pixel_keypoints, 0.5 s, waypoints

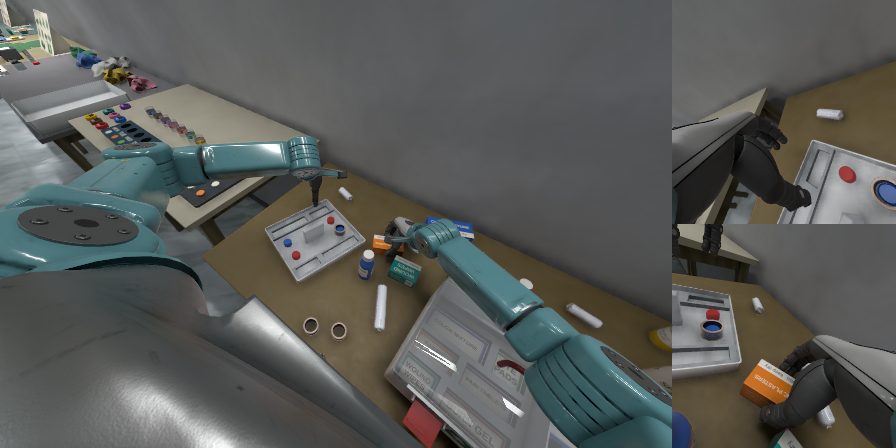R 159 58 679, -28 57 77, 18 -76 63, 57, tips 15 10 125, 21 83 125, 4 83 126. L -64 -98 693, -1 64 77, 9 76 -64, 73, tips 15 -2 124, 22 -90 125, 4 -91 126. Base. Camera 594, 0 -64 -77

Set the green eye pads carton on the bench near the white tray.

R586475433562533435561498448t500499500i500500500m500500500 L497398447494468448499434460t500500500i500500500m500500500 B500500500
